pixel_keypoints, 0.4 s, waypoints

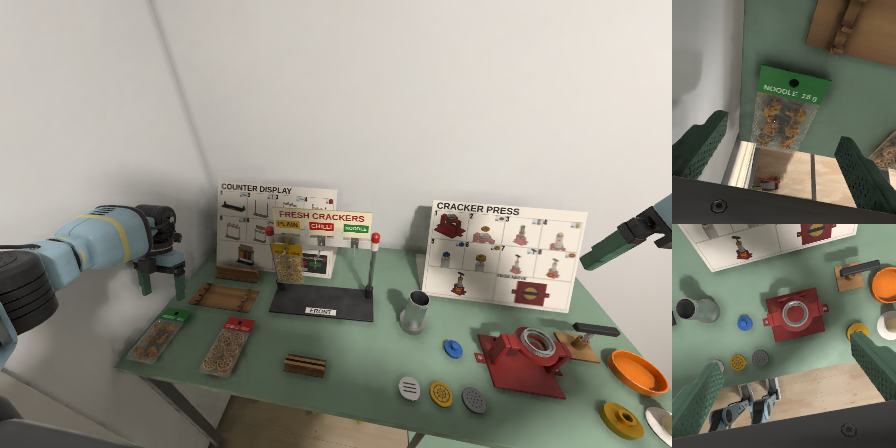R 423 58 333, 6 60 80, 99 9 -14, 110. L -469 188 654, -6 97 24, 99 10 -14, 94. Base. Camera 637, 0 -81 -59

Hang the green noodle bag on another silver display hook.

R889478500 L324589511346653512311644510 B500500500
